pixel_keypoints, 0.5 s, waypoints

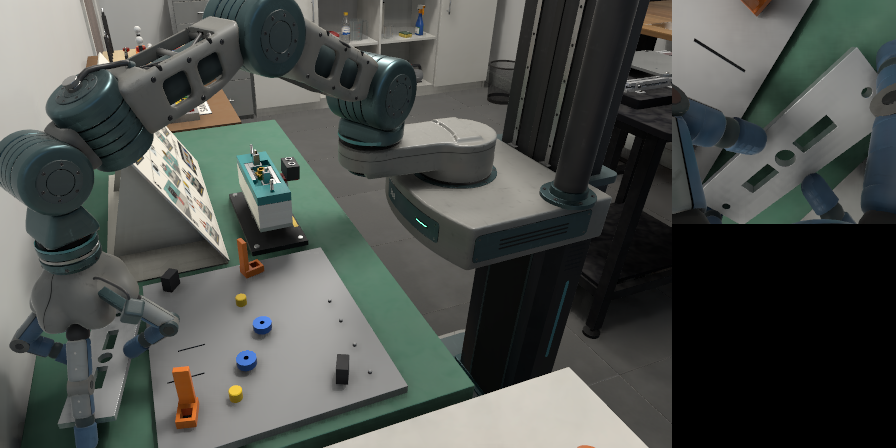R -277 173 633, 1 85 52, -99 9 -12, 45, tips 0 -31 128, 107 0 151, 0 34 130, -106 0 151. Base. Camera 1359, -1 -85 -53

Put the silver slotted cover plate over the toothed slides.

R281501509325621506282628509t500514489i495500503m500479482r506500503 B500500500
